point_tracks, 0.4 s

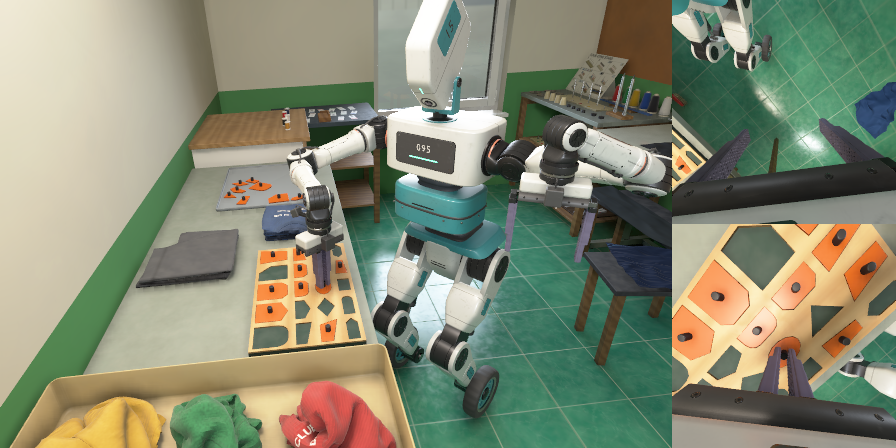R -36 163 1252, 4 89 46, 76 -33 56, 13. L 450 56 968, 4 89 46, 92 15 -37, 128. Base. Camera 1529, -4 -89 -46
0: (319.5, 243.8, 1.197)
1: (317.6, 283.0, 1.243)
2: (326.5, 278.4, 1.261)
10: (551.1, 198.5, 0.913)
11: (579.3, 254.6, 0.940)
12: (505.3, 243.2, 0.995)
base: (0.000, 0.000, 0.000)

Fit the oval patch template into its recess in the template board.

0: (319.5, 244.1, 1.198)
1: (315.6, 284.3, 1.240)
2: (328.4, 277.7, 1.266)
10: (551.0, 198.6, 0.913)
11: (579.3, 254.6, 0.940)
12: (505.2, 243.3, 0.995)
